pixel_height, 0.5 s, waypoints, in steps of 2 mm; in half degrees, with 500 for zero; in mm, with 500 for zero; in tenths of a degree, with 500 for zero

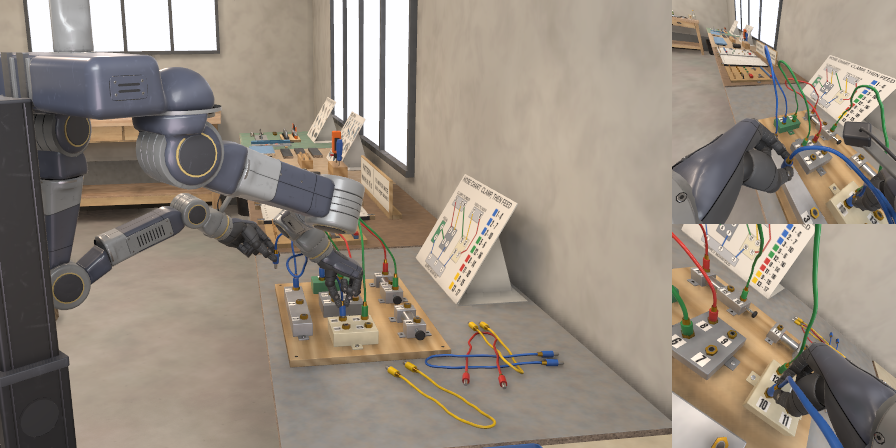R 13 578 1572, -1 100 8, 97 -1 24, 0, tips 14 36 124, 16 53 126, 6 44 67, -10 40 60, -21 40 54. L -149 489 1649, 73 68 -5, -6 0 -100, 2, tips 12 -35 124, 16 -59 126, 7 -45 63, -10 -43 55, -22 -42 51. Base. Camera 1524, 0 25 97, 100 1 0

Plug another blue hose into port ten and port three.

R341310463498500501501t501509498i501491497m500500499r500502499l500501499 L273254517500500500498t505484495i502515495m500500500r500500500l501501501 B500500500
